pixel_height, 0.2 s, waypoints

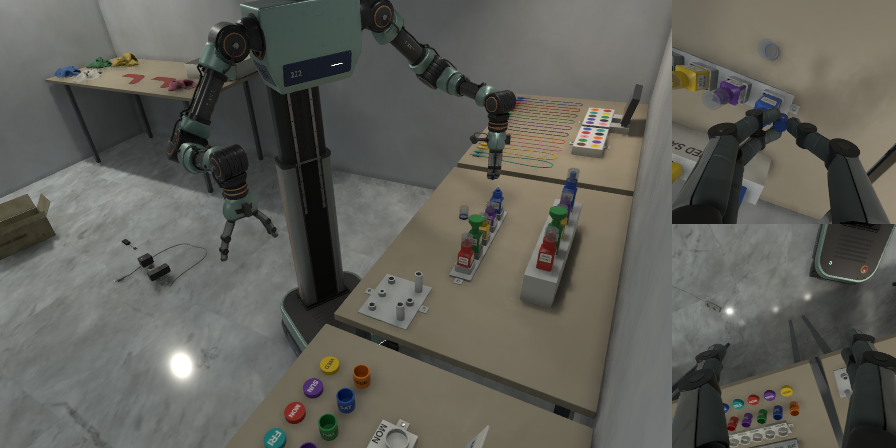R -294 675 969, 0 100 0, 76 0 65, 126, tips 0 -75 146, 12 74 147, -12 74 147. L 457 744 1364, -3 99 -10, 25 10 96, 4, tips 0 10 145, 12 -12 146, -12 -10 146. Base. Camera 897, -5 55 83, 100 9 0

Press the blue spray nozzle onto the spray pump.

R248242222i500500500m500500500 L497174161500499500496t500493497i500507497m500505498 B500500500
